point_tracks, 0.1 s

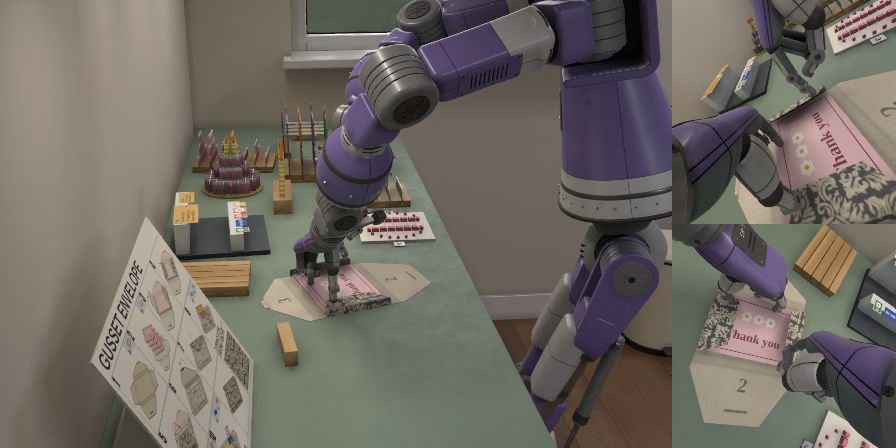R 66 18 1681, 59 74 32, -81 56 19, 0, tips 33 78 94, 29 110 121, 5 40 64, -10 38 59. L -28 120 1596, 3 94 35, 50 29 -82, 48, tips 16 -3 124, 15 -89 125, 6 -44 74, -10 -40 66. Base. Camera 730, -1 -93 -37
0: (332.8, 186.2, 1.642)
1: (372.4, 229.0, 1.679)
2: (364.3, 234.6, 1.682)
3: (0.033, 0.078, 0.094)
4: (0.029, 0.110, 0.121)
5: (0.005, 0.040, 0.064)
6: (-0.010, 0.038, 0.059)
10: (318.0, 226.9, 1.554)
11: (329.0, 292.6, 1.568)
12: (311.6, 279.9, 1.624)
13: (0.016, -0.003, 0.124)
14: (0.015, -0.089, 0.125)
15: (0.006, -0.044, 0.074)
16: (-0.010, -0.040, 0.066)
base: (0.000, 0.000, 0.000)

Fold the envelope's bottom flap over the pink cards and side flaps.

0: (357.8, 181.4, 1.653)
1: (396.8, 227.2, 1.671)
2: (388.7, 232.1, 1.679)
3: (0.033, 0.078, 0.095)
10: (319.1, 230.3, 1.554)
11: (327.5, 294.4, 1.576)
12: (314.0, 283.9, 1.620)
13: (0.013, -0.010, 0.124)
14: (0.014, -0.090, 0.125)
15: (0.006, -0.044, 0.075)
